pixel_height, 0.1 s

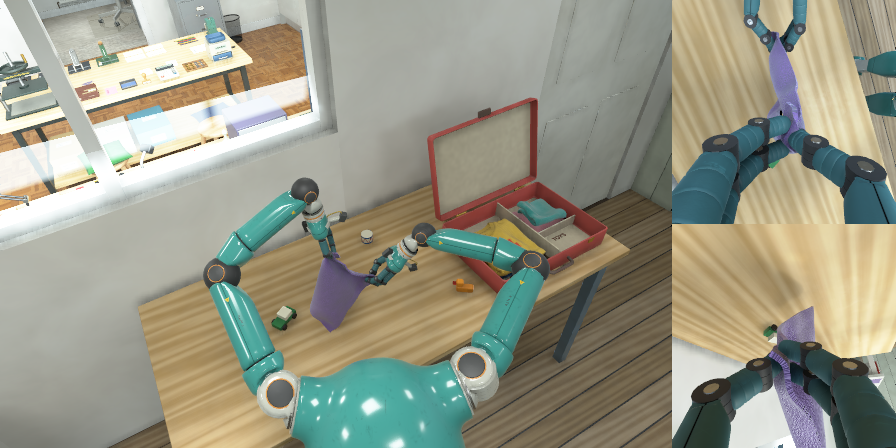R 15 1122 973, -68 73 -3, 5 1 -100, 0, tips 0 -7 146, 12 3 146, -12 6 147. L -103 962 946, 17 98 2, 7 1 -100, 0, tips 0 12 145, 12 -2 147, -12 -2 146. Base. Camera 1334, -6 67 74, 100 9 0

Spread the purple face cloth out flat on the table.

R375275224500501493500t500530480i500478486m500475486 L327251370500500494500t500471482i500525485m500521487
